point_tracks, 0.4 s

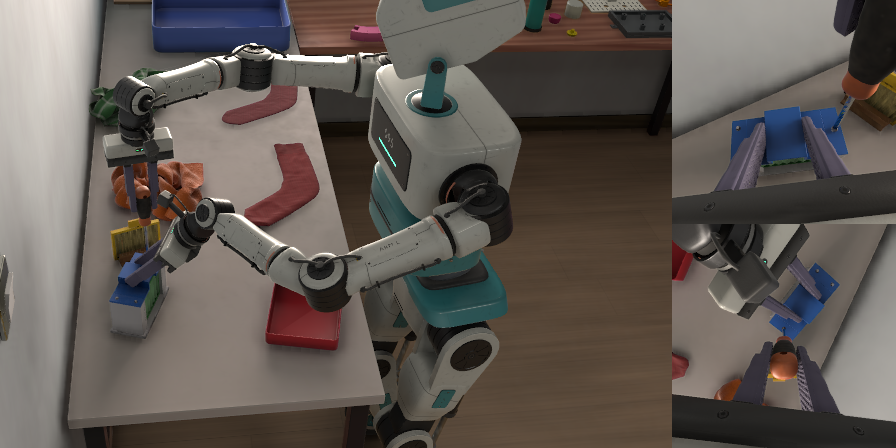R -400 -44 1807, -7 76 64, -94 17 -31, 31. L -420 99 1841, -71 46 53, 17 -62 76, 48. Base. Camera 1403, 7 -77 -64
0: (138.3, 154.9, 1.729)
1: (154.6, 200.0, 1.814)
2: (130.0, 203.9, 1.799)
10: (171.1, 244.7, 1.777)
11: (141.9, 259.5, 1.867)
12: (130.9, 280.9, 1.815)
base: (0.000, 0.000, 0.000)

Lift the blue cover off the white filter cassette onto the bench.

0: (138.5, 156.0, 1.732)
1: (144.9, 200.3, 1.816)
2: (140.4, 205.9, 1.801)
10: (171.2, 244.5, 1.778)
11: (141.4, 260.5, 1.865)
12: (131.6, 279.8, 1.818)
